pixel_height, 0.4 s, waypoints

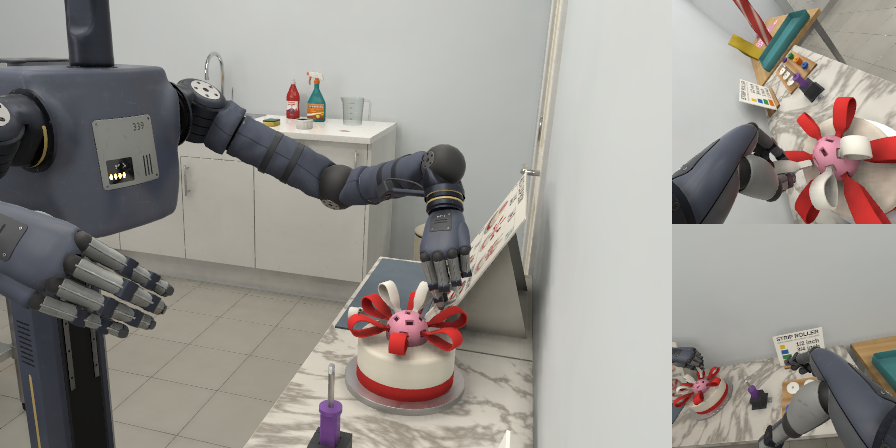R -205 225 546, 44 64 63, 82 0 -57, 96, tips 15 -12 123, 21 106 124, 4 106 125, -13 107 122, -28 104 102. L 178 386 887, 20 98 -10, 30 3 95, 1, tips 15 -36 124, 16 -60 126, 6 -44 70, -10 -41 62, -21 -39 56. Base. Camera 545, 1 29 96, 100 -2 0

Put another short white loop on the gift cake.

R117277320t500500500i500500500m500500500r500500500 L440297158501500501499t501495499i501504499m500500500r500500500l501500501 B500500500
